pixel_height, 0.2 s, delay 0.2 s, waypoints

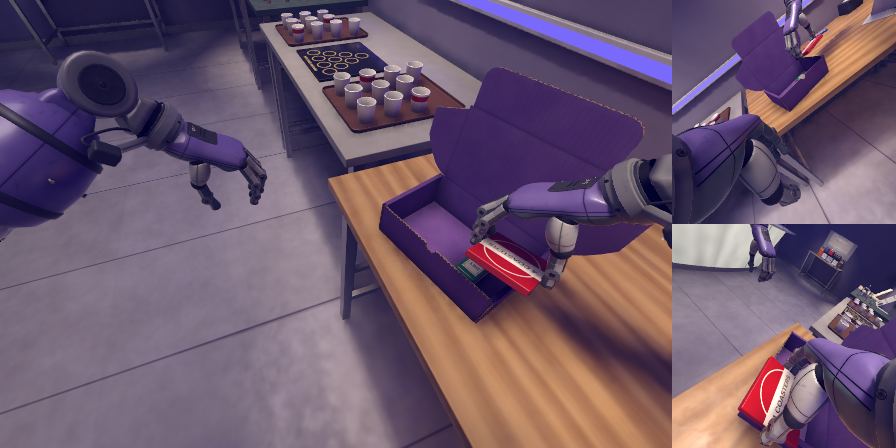R 244 336 231, -2 99 -13, -62 9 78, 84, tips 15 -5 125, 21 95 126, 4 95 125, -13 91 121. L -173 347 354, -1 100 0, -96 -1 -29, 47, tips 15 -15 124, 21 -78 126, 4 -78 125, -13 -79 121. Base. Head 0 49. Camera 473, 0 76 65, 100 0 0

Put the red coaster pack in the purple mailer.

R470229124508519502485t500518502i500490501m500494500r500498500 L234198126500500500499t500500500i500500500m500500500r500500500 B500500500 E500500
